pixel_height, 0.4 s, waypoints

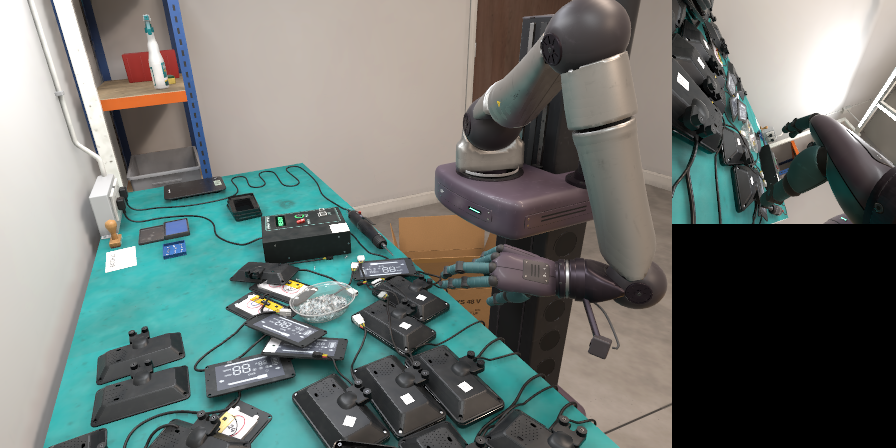R 201 438 653, -54 58 61, -80 -58 -17, 94, tips 15 -8 124, 24 101 126, 7 101 126, -10 41 66, -21 39 59. Camera 554, -3 41 91, 100 7 0

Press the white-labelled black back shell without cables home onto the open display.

done
